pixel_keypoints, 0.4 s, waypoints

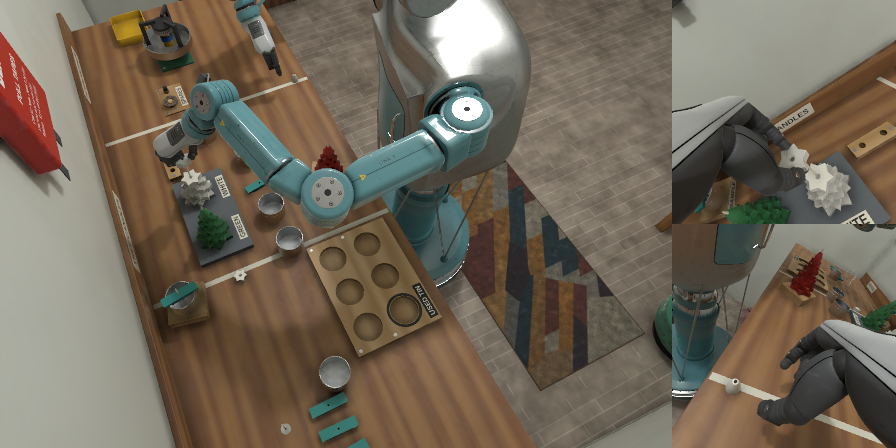R -168 -452 1332, 24 41 88, 26 84 -47, 31, tips 15 15 124, 15 78 126, 6 44 74. L -343 -144 1042, -9 31 95, 90 -39 21, 14, tips 15 -26 124, 16 -65 125, 7 -45 63. Base. Camera 1017, 0 -49 -87

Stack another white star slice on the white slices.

R424212500438251501442272498t500500500i500500500m500500500 L334364516351401513342405516t501489498i501510497m500501501 B500500500
